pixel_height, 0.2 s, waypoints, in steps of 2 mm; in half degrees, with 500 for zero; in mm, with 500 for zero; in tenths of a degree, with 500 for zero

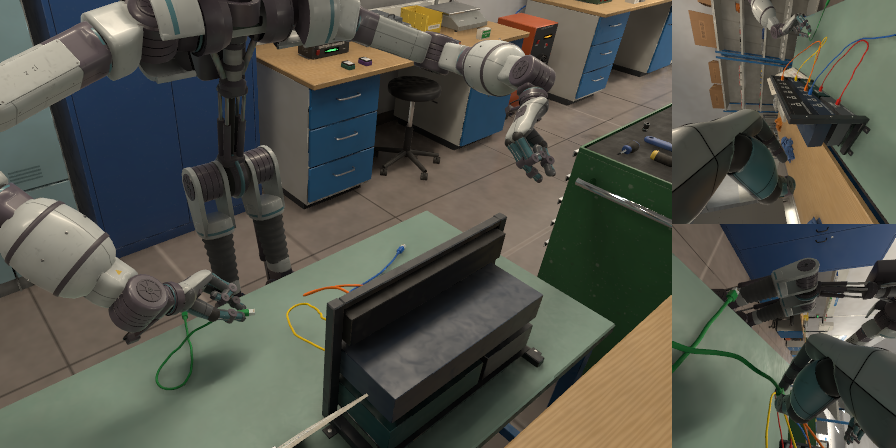R -182 841 877, 78 61 10, -6 -9 99, 0, tips 21 43 153, 25 72 155, 9 56 79. L 500 586 1095, 46 64 -61, 77 5 63, 13, tips 21 -35 153, 23 -81 155, 8 -54 93. Base. Camera 1710, 2 57 82, 100 -4 0

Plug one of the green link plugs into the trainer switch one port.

R246299438501532499499t502514495i502484494m500499500 L542171562500500500499t500501500i500500500m500500500 B500500500
